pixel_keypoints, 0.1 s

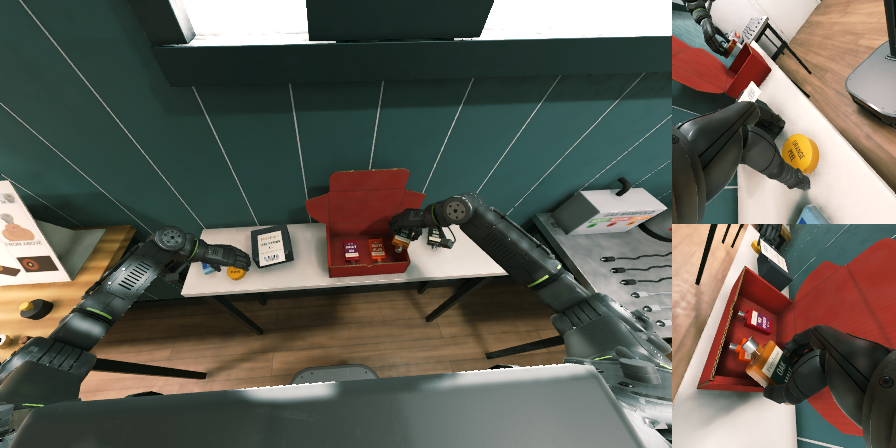R 205 34 680, 4 52 85, -92 -32 24, 44, tips 13 11 105, 18 68 105, 3 68 105, -10 68 102, -23 63 92. L -324 140 703, -1 51 86, -100 6 -4, 76, tips 13 5 105, 18 -83 105, 3 -84 106, -10 -84 102, -23 -83 88. Base. Head -4 53. Camera 1491, 0 -60 -80

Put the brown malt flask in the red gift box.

R563480504561514512546511496t500530492i500483497m500489498r500496499l500500500 L379542500t500500500m500499500r500499500l500500500 B500500500 E500499
